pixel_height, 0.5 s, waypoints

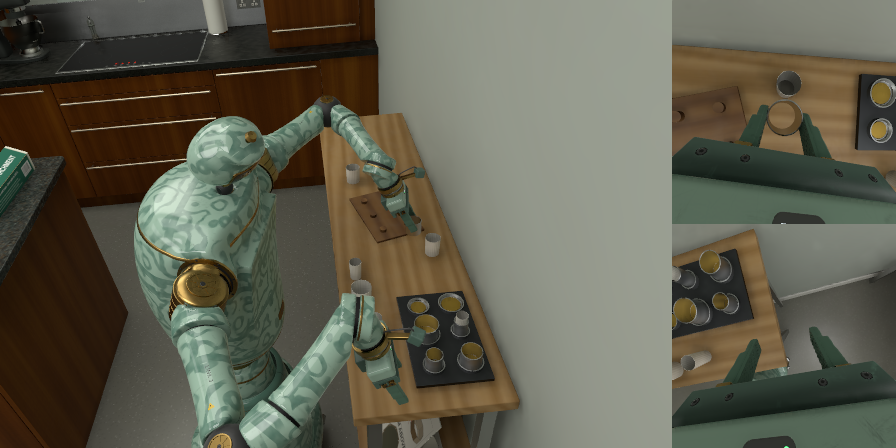R 70 864 599, 37 93 3, 6 0 -100, 69. L 164 914 1159, 44 90 -4, -9 0 -100, 44. Base. Camera 1028, -4 62 79, 100 6 0

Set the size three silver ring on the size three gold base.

R397383159500501501500 L412267114500518500490 B500500500
